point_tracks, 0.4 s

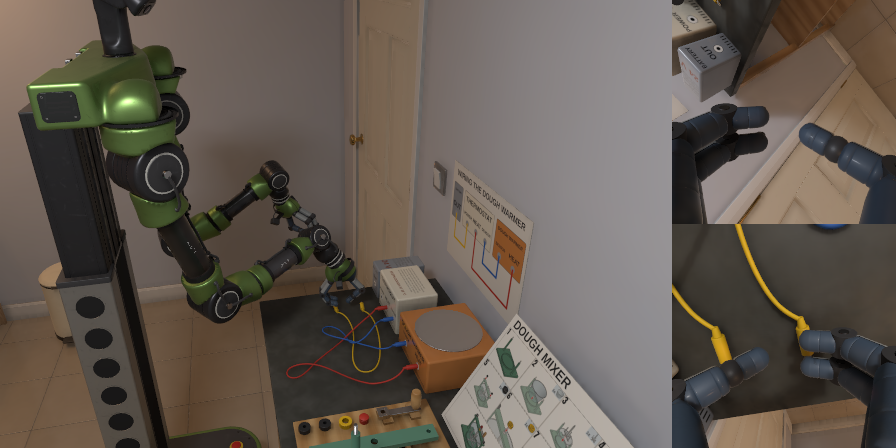R 18 238 1583, 4 89 45, -100 5 -2, 23, tips 0 -20 129, 12 20 131, -12 20 130. L -84 31 1727, 64 73 23, -55 23 81, 23, tips 0 20 129, 12 -20 131, -12 -20 130. Base. Camera 1808, -1 -89 -45
0: (339.5, 268.4, 1.528)
1: (348.2, 302.0, 1.583)
2: (333.9, 302.8, 1.582)
3: (0.000, -0.020, 0.129)
4: (0.012, 0.020, 0.131)
5: (-0.012, 0.020, 0.130)
10: (285.0, 205.3, 1.700)
11: (306.2, 233.7, 1.744)
12: (312.8, 230.9, 1.710)
13: (0.000, 0.020, 0.129)
14: (0.012, -0.020, 0.131)
15: (-0.012, -0.020, 0.130)
base: (0.000, 0.000, 0.000)

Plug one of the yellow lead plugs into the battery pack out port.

0: (354.0, 267.6, 1.526)
1: (366.2, 300.3, 1.580)
2: (352.1, 302.2, 1.581)
3: (0.000, -0.021, 0.130)
10: (285.0, 205.3, 1.700)
11: (306.1, 233.7, 1.744)
12: (312.7, 230.9, 1.710)
13: (0.000, 0.021, 0.129)
14: (0.012, -0.020, 0.130)
